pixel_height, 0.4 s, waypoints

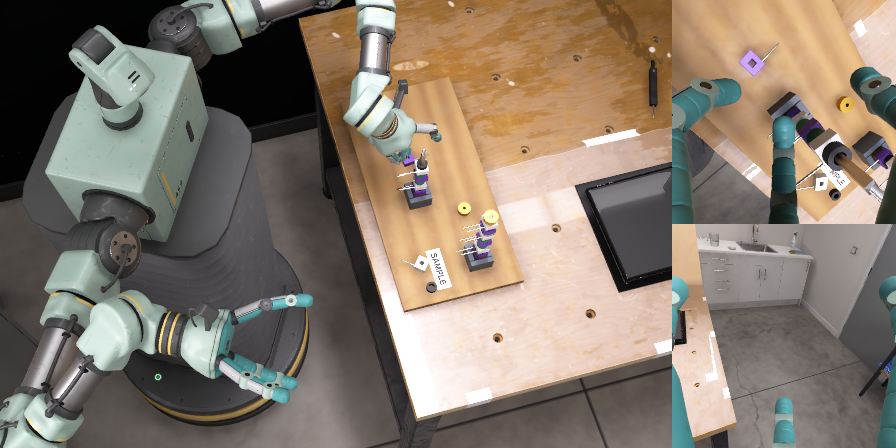R -88 1186 336, 98 7 -20, -21 34 -91, 142, tips 0 -82 147, 71 41 147, -71 41 147. L 111 1587 894, 35 91 20, 92 -38 12, 60, tips 0 62 147, 38 -22 147, -6 -4 146. Camera 1749, -2 91 41, 100 2 0

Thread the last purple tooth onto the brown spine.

R290359563500500500500 L412159043483512534500t500500499i500500500m500500500
